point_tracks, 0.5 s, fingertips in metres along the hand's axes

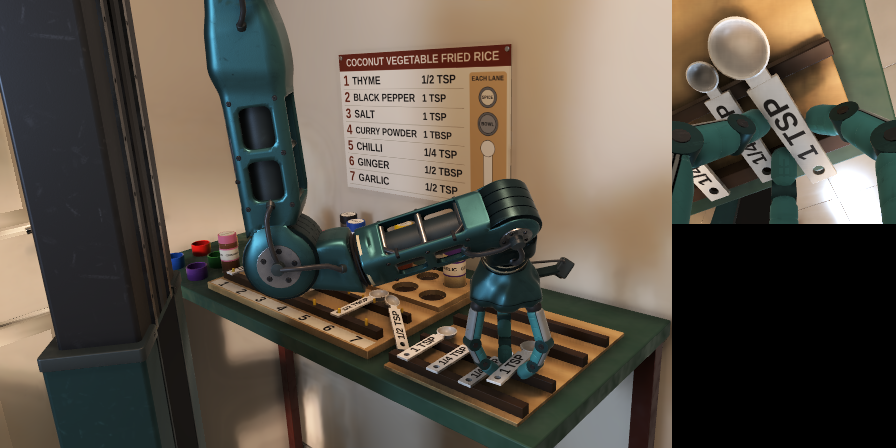R 232 188 824, 9 95 28, -22 30 -93, 27, tips 0 -20 153, 22 13 153, -17 10 153. Base. Camera 479, -7 -96 -28
0: (503.8, 279.1, 0.790)
1: (504.0, 352.2, 0.846)
2: (505.4, 369.6, 0.803)
3 thumb: (0.000, -0.020, 0.153)
4 index: (0.022, 0.013, 0.153)
5 middle: (-0.017, 0.010, 0.153)
base: (0.000, 0.000, 0.000)

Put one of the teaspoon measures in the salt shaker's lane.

0: (435.4, 255.9, 0.842)
1: (437.7, 324.8, 0.901)
2: (454.5, 336.4, 0.863)
3 thumb: (0.000, -0.020, 0.152)
4 index: (0.020, 0.012, 0.152)
5 middle: (-0.016, 0.009, 0.152)
